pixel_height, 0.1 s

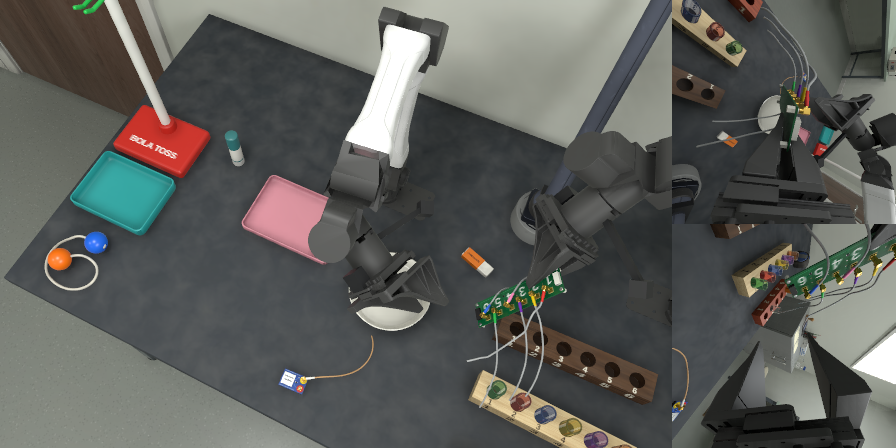R 133 849 280, 57 42 -70, 51 -85 -9, 58. L 277 794 291, -63 70 -33, -76 -64 10, 4. Camera 1048, -1 90 44, 100 1 0

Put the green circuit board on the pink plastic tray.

R426299196514505492500 L532281253501502498496
